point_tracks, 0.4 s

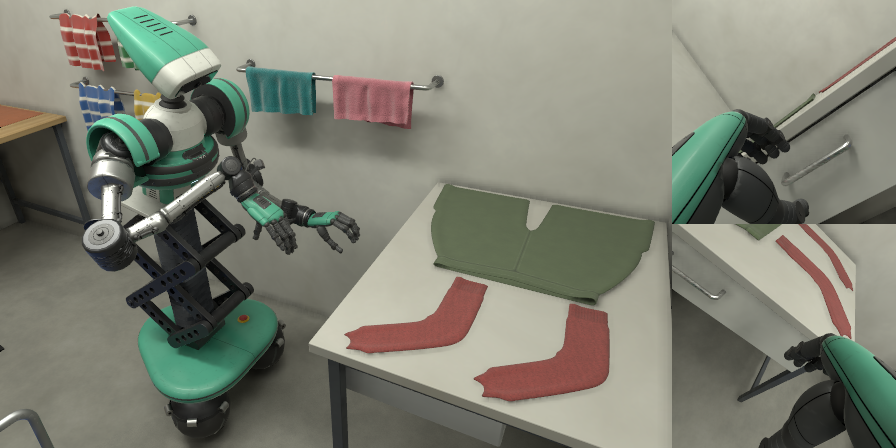R -162 44 1333, 4 87 50, 88 21 -42, 96, tips 15 -12 123, 21 106 124, 4 106 125, -13 107 122, -28 104 102. L 30 60 1529, 66 75 3, -58 49 65, 54, tips 15 -12 125, 21 -81 125, 4 -82 125, -12 -82 122, -28 -81 110. Base. Camera 976, -4 -87 -50
0: (268.8, 199.2, 1.273)
1: (255.3, 235.1, 1.358)
2: (292.1, 244.8, 1.309)
3: (0.015, -0.012, 0.123)
4: (0.021, 0.106, 0.124)
5: (0.004, 0.106, 0.125)
6: (-0.013, 0.107, 0.122)
7: (-0.028, 0.104, 0.102)
10: (318.6, 213.0, 1.526)
11: (337.9, 248.4, 1.554)
12: (352.5, 236.9, 1.505)
13: (0.015, -0.012, 0.125)
14: (0.021, -0.081, 0.125)
15: (0.004, -0.082, 0.125)
16: (-0.012, -0.082, 0.122)
17: (-0.028, -0.081, 0.110)
base: (0.000, 0.000, 0.000)

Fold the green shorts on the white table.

0: (268.7, 199.3, 1.273)
1: (255.3, 235.1, 1.358)
2: (292.1, 244.9, 1.309)
10: (329.4, 232.4, 1.515)
11: (354.3, 265.0, 1.527)
12: (364.9, 253.3, 1.486)
13: (0.015, -0.018, 0.125)
14: (0.021, -0.075, 0.125)
15: (0.004, -0.076, 0.125)
16: (-0.012, -0.076, 0.122)
17: (-0.028, -0.078, 0.110)
